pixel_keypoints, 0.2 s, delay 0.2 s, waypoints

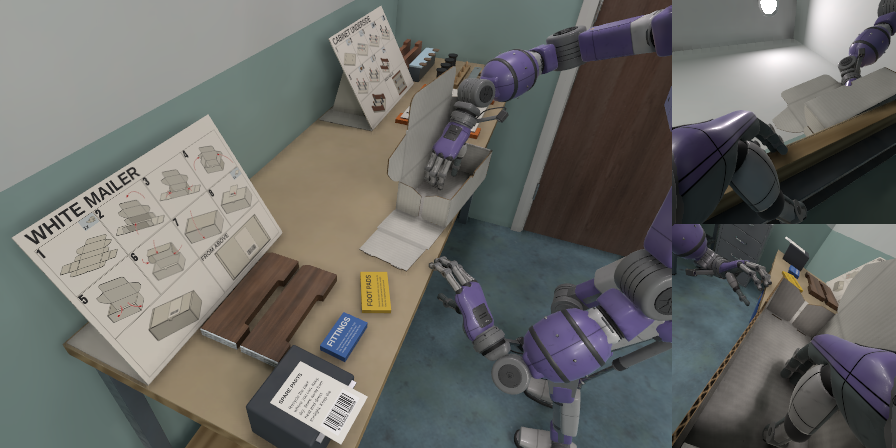R 291 -121 1150, 0 77 64, -67 47 -57, 61, tips 15 10 125, 21 86 126, 4 86 125, -13 86 122. L 231 127 951, -53 -30 79, 11 90 41, 70, tips 15 -8 124, 21 -85 125, 7 -99 125, -13 -99 120. Base. Camera 1455, -1 -77 -63

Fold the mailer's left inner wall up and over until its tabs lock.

R615370501614423497601438505t501506500i500496500m500497500r500500500 L648623501604607497604565505t500503500i500497500m496540493r500540495 B500501500
